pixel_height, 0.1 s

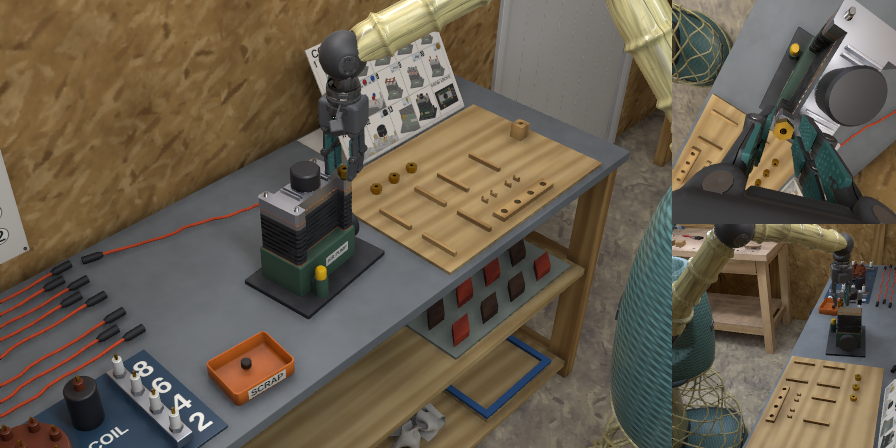R 5 955 1407, 0 100 0, -89 0 45, 34. Camera 1197, -1 62 79, 100 1 0

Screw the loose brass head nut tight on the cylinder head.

R343164240500446500500
